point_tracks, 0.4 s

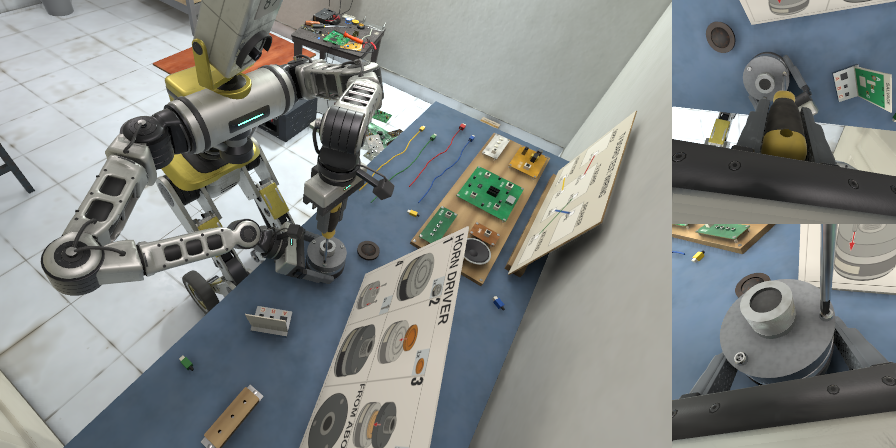R -24 86 881, 81 31 50, 9 77 -63, 92. L -11 -7 712, -11 63 77, -66 53 -53, 32. Base. Camera 1538, 10 -63 -77
0: (279.6, 245.1, 0.821)
1: (323.0, 240.3, 0.916)
2: (326.4, 280.1, 0.846)
10: (336.2, 172.8, 0.620)
11: (320.0, 226.4, 0.699)
12: (338.2, 212.0, 0.726)
base: (0.000, 0.000, 0.000)

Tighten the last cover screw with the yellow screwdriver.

0: (279.6, 245.2, 0.821)
1: (323.0, 241.0, 0.915)
2: (326.4, 279.3, 0.847)
10: (335.3, 173.3, 0.618)
11: (331.0, 227.5, 0.699)
12: (326.4, 212.5, 0.722)
